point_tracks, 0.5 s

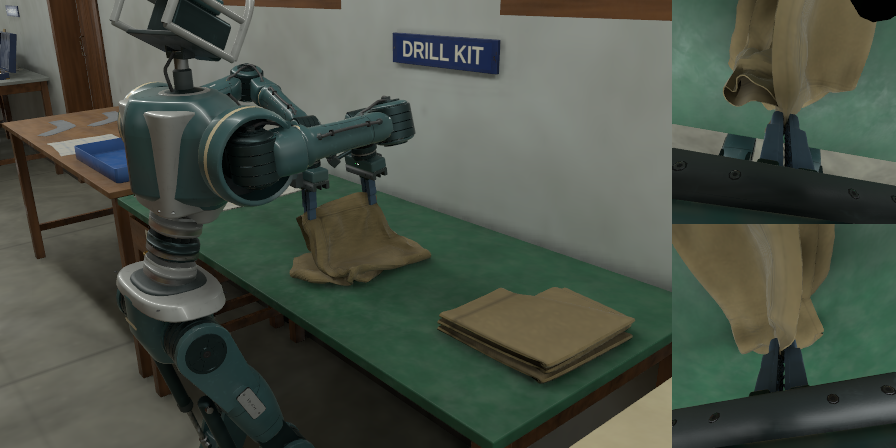R 89 -64 1757, 15 89 44, -60 -27 75, 4. L -63 -24 1656, 4 94 35, 59 26 -77, 4. Base. Camera 1519, -4 -94 -35
0: (363.2, 154.8, 1.704)
1: (372.4, 199.1, 1.748)
2: (366.5, 196.9, 1.766)
10: (306.5, 165.3, 1.615)
11: (311.9, 214.2, 1.647)
12: (306.3, 211.7, 1.666)
base: (0.000, 0.000, 0.000)

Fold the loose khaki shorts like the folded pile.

0: (378.2, 152.3, 1.663)
1: (385.9, 198.5, 1.703)
2: (380.1, 196.5, 1.720)
10: (317.0, 164.2, 1.570)
11: (324.0, 214.4, 1.601)
12: (318.8, 212.5, 1.617)
